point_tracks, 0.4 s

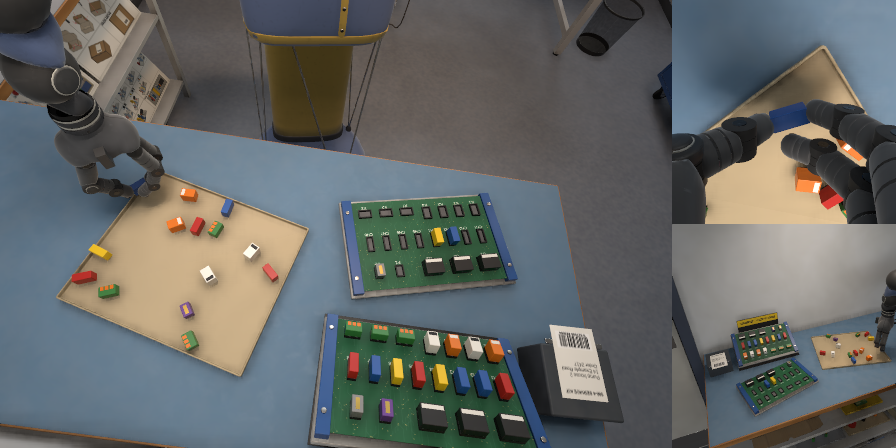R -382 -73 657, -9 44 90, 87 -41 28, 14, tips 0 -20 175, 15 26 179, -15 8 173. Camera 657, 9 -43 -90
0: (102.3, 144.5, 0.549)
1: (125.6, 188.2, 0.652)
2: (144.2, 181.4, 0.662)
3: (0.000, -0.020, 0.175)
4: (0.015, 0.026, 0.179)
5: (-0.015, 0.008, 0.173)

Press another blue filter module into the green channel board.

0: (100.7, 142.7, 0.545)
1: (128.3, 185.4, 0.650)
2: (139.2, 181.4, 0.655)
3: (0.000, -0.004, 0.170)
4: (0.015, 0.001, 0.171)
5: (-0.015, 0.007, 0.173)
